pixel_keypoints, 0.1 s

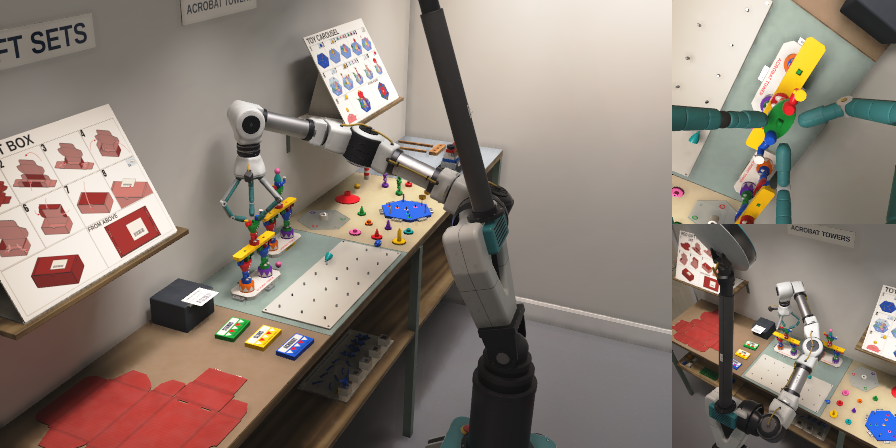R -224 6 2043, 0 92 40, -91 -17 38, 33, tips 0 -24 166, 19 11 167, -19 11 167. Camera 1002, 0 -91 -40

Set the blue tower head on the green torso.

R419423499430490498411484500t500501500i501500500m499501500
